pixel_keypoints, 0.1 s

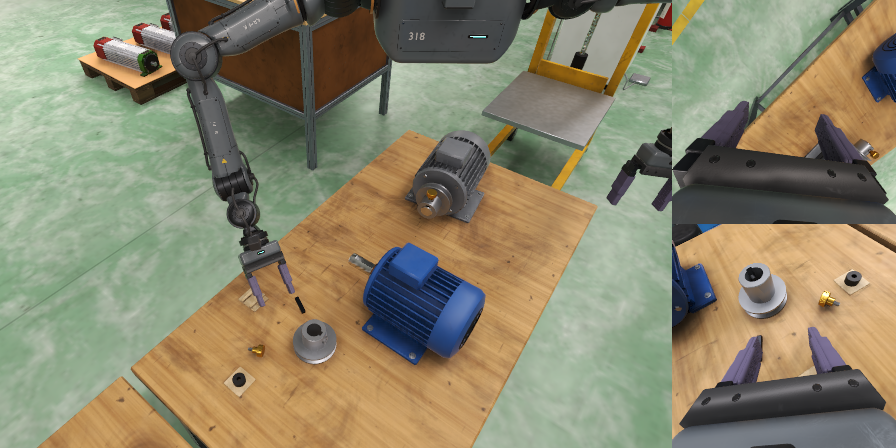R -143 169 1042, 37 93 1, -87 35 -34, 66. L 650 -51 943, -14 78 61, -99 -12 -6, 94. Base. Camera 924, 0 -70 -72

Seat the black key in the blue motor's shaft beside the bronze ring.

R422534500457592500424614500 L831391500 B500500500
